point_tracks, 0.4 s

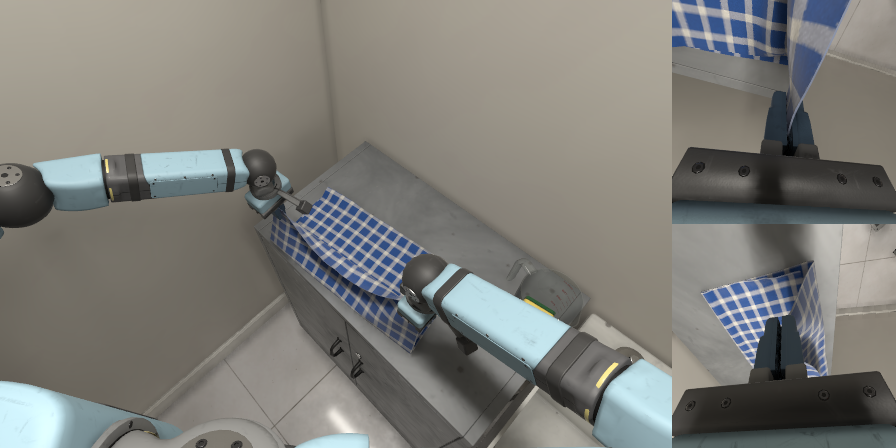R 170 169 767, 17 49 85, -71 67 -24, 2. L -143 -32 971, 10 47 88, -66 69 -30, 2. Camera 1839, -8 -54 -84
0: (425.5, 289.7, 0.665)
1: (428.0, 307.5, 0.770)
2: (420.5, 315.7, 0.764)
10: (263.3, 181.8, 0.866)
11: (272.8, 212.8, 0.968)
12: (279.2, 206.6, 0.975)

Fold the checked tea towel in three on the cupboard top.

0: (426.2, 290.2, 0.666)
1: (428.3, 308.3, 0.771)
2: (421.3, 315.9, 0.766)
10: (263.6, 181.8, 0.867)
11: (273.2, 212.6, 0.969)
12: (279.1, 206.9, 0.975)
